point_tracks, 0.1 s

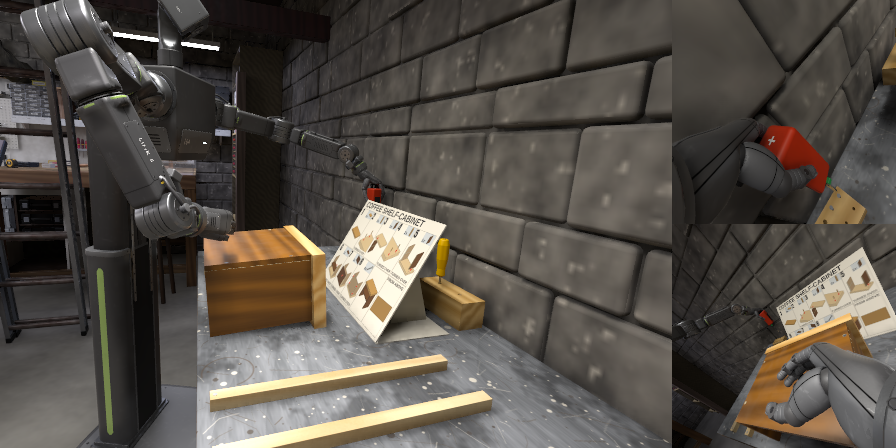R -275 -11 827, -42 3 91, 90 10 42, 30, tips 12 18 104, 18 61 105, 3 61 106, -10 62 102, -23 63 92. L 141 -92 1430, -2 100 8, -100 -2 7, 31, tips 34 -19 102, 15 -66 105, 4 -58 104, -9 -36 47, -18 -35 42. Base. Camera 406, 5 -98 -19
0: (219.1, 215.2, 0.719)
1: (199.6, 216.6, 0.817)
2: (222.9, 219.1, 0.838)
3: (0.012, 0.018, 0.104)
4: (0.018, 0.061, 0.105)
5: (0.003, 0.061, 0.106)
6: (-0.010, 0.062, 0.102)
7: (-0.023, 0.063, 0.092)
10: (372.6, 167.5, 1.420)
11: (365.2, 198.9, 1.431)
12: (378.4, 199.1, 1.428)
13: (0.034, -0.019, 0.102)
14: (0.015, -0.066, 0.105)
15: (0.004, -0.058, 0.104)
16: (-0.009, -0.036, 0.047)
17: (-0.018, -0.035, 0.042)
base: (0.000, 0.000, 0.000)

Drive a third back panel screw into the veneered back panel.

0: (218.8, 215.2, 0.719)
1: (199.4, 216.6, 0.817)
2: (222.7, 219.1, 0.838)
4: (0.017, 0.061, 0.106)
10: (372.4, 169.8, 1.420)
11: (366.9, 201.2, 1.433)
12: (376.3, 201.3, 1.430)
13: (0.028, -0.049, 0.091)
14: (0.016, -0.051, 0.103)
15: (0.004, -0.047, 0.099)
17: (-0.018, -0.035, 0.043)
